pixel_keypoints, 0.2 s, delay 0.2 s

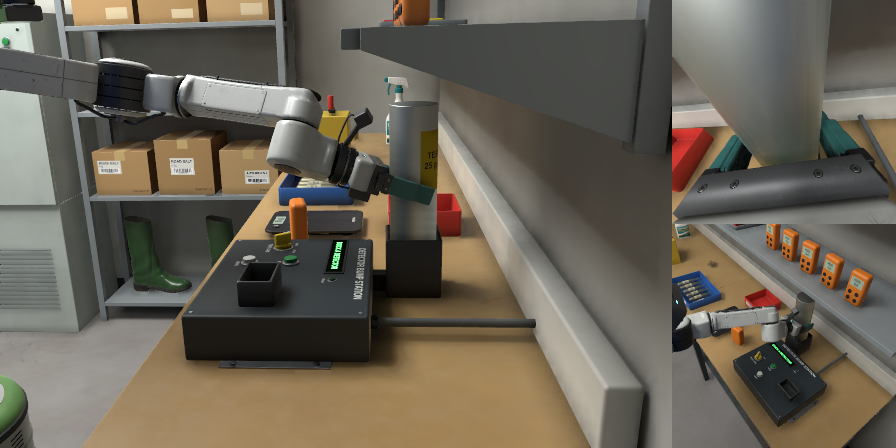R 141 -60 1060, 95 28 16, 8 28 -96, 82. Camera 434, -3 -96 -29

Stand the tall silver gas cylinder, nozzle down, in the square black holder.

R515416501575436506589460496
